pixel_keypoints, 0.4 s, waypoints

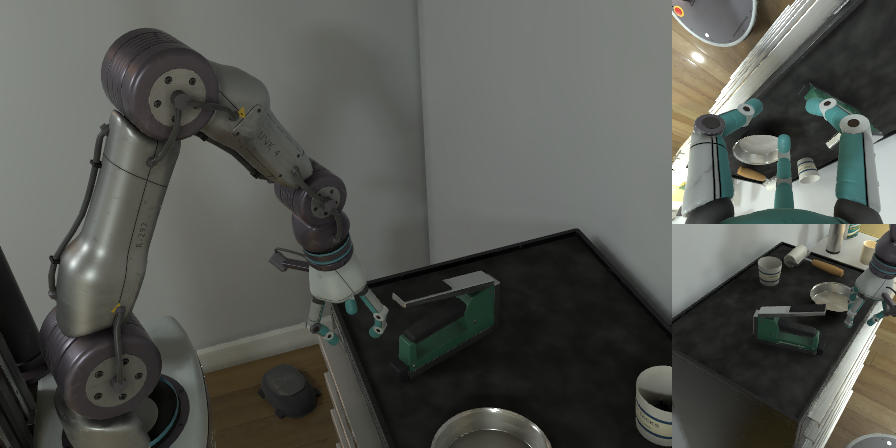R 22 133 1018, 23 75 62, 82 -49 29, 49, tips 0 -31 123, 27 16 123, -27 16 123. Camera 837, -11 -81 -57

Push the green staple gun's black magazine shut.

done
